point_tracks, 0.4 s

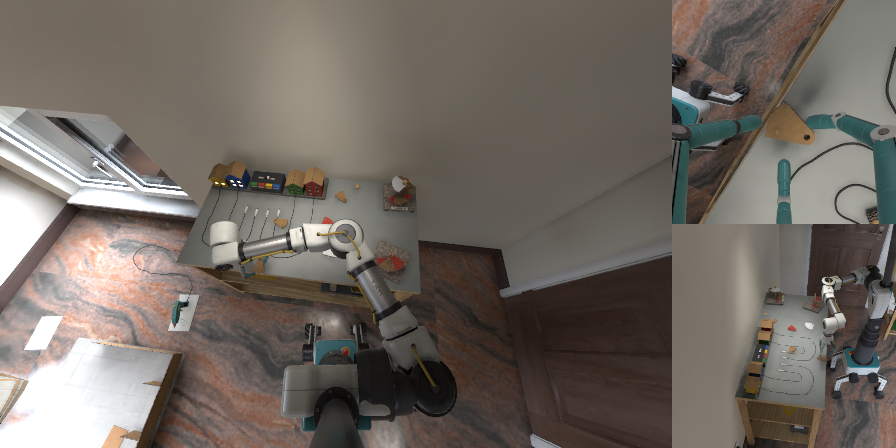R -337 172 940, 1 46 89, 8 -88 46, 57, tips 0 -35 199, 30 18 199, -30 18 199. Base. Camera 965, 0 -46 -89
0: (244.2, 254.3, 0.834)
1: (252.4, 273.1, 0.922)
2: (256.9, 255.4, 0.958)
3: (0.000, -0.035, 0.199)
4: (0.030, 0.018, 0.199)
5: (-0.030, 0.018, 0.199)
base: (0.000, 0.000, 0.000)

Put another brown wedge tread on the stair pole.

0: (244.2, 254.4, 0.836)
1: (252.2, 273.0, 0.925)
2: (256.7, 255.4, 0.960)
